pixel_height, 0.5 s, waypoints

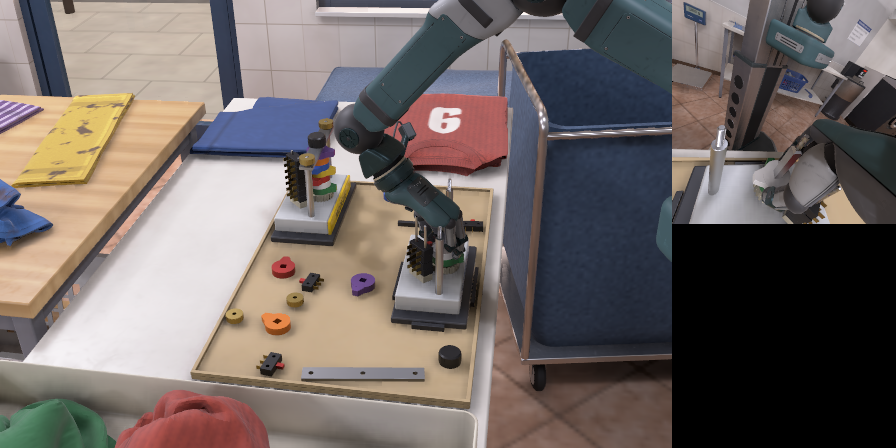R 135 718 1109, 19 96 20, 69 1 -72, 23, tips 15 18 124, 15 68 126, 7 44 66. Base. Camera 805, -3 52 86, 100 5 0

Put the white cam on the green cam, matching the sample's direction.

R444245088500500500503t500497500i500503500m500500500 B500500500
